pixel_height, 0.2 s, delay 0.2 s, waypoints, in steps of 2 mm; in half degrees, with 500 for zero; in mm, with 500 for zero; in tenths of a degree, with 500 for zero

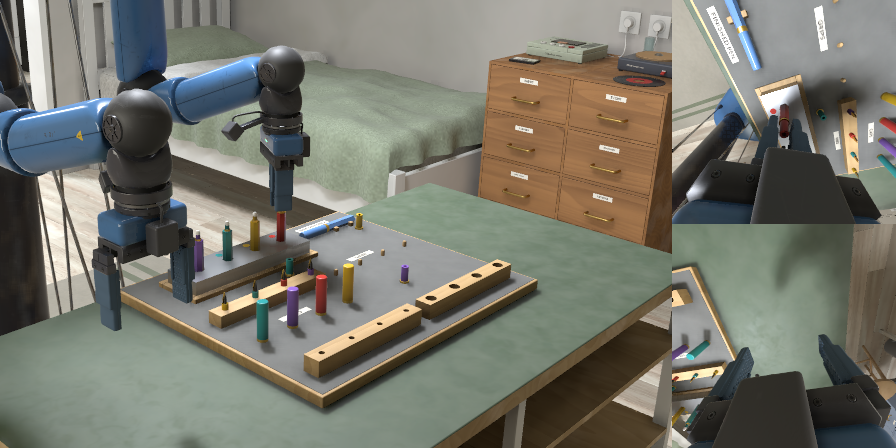R -213 498 1010, 0 100 0, -68 0 -73, 94. L -79 533 1483, 0 100 -1, 32 -1 -95, 19. Base. Camera 1474, 1 36 93, 100 -3 0

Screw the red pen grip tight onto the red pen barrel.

R147302488500500500500 L280200471500403501500 B501500500
